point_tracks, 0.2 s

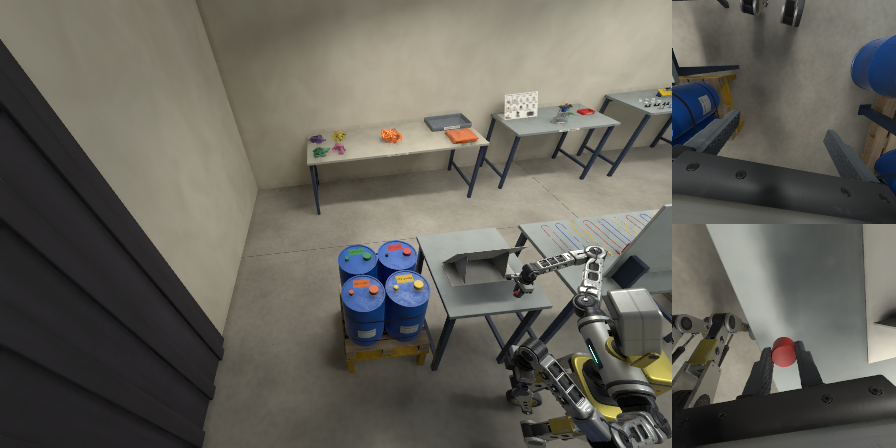R 1040 397 1605, 9 74 66, 0 -66 75, 28. L 641 554 1023, 8 74 66, -19 66 -72, 110. Base. Camera 1532, -9 -74 -66
0: (523.8, 279.5, 1.526)
1: (518.5, 295.9, 1.587)
2: (514.4, 288.7, 1.623)
10: (522.2, 360.9, 0.943)
11: (515.3, 394.4, 0.976)
12: (506.0, 356.7, 1.070)
base: (0.000, 0.000, 0.000)

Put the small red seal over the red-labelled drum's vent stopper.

0: (523.6, 279.5, 1.526)
1: (517.7, 294.9, 1.592)
2: (514.7, 289.7, 1.618)
10: (521.6, 361.0, 0.944)
11: (514.8, 394.4, 0.976)
12: (505.6, 356.7, 1.070)
base: (0.024, 0.000, 0.001)
